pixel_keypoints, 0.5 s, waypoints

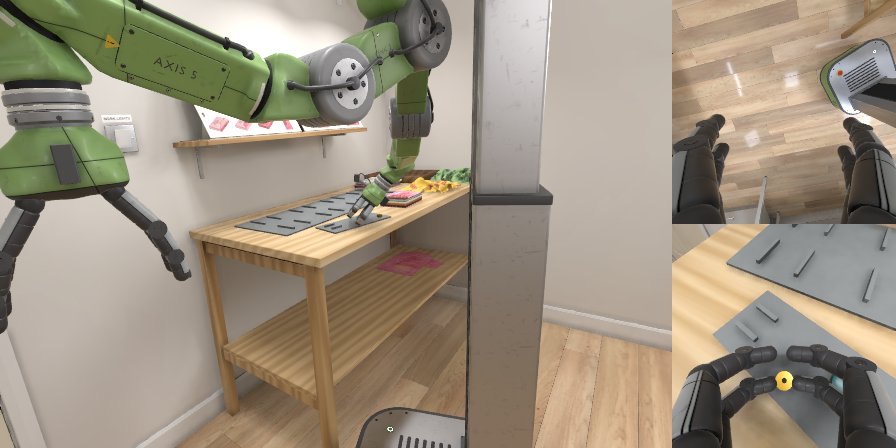R 56 -14 1237, -60 74 30, 15 -26 95, 8, tips 18 -14 130, 18 10 129, -18 16 131, -18 -16 131. L -233 60 353, 7 96 25, 79 -21 57, 126, tips 18 74 147, 18 -74 147, -18 -74 147, -18 74 147. Base. Camera 324, -7 -96 -25

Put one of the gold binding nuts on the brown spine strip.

R540434495518477491519473499t500499501i500504502m500498499r500503499 L229405500 B500500500
